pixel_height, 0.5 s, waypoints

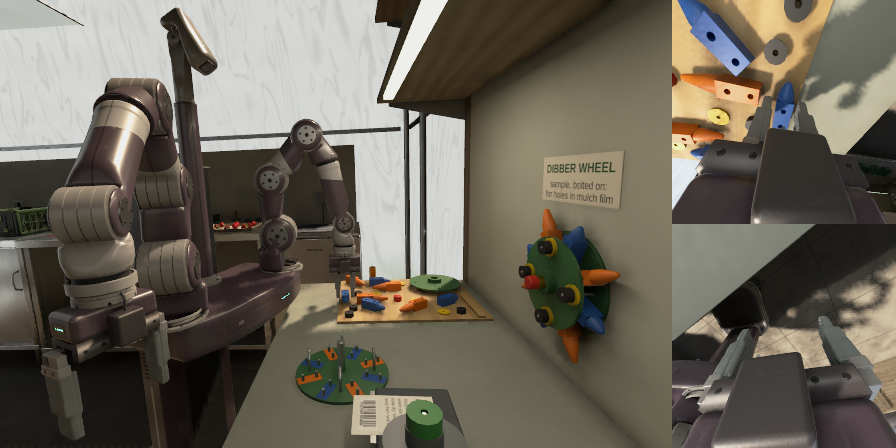R -276 256 370, 0 100 -1, -43 0 -91, 94. L 14 365 991, -1 100 0, -100 -1 0, 34. Base. Camera 403, -1 15 99, 100 4 0

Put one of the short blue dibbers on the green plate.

R119395147501500501500 L344295029500500499500
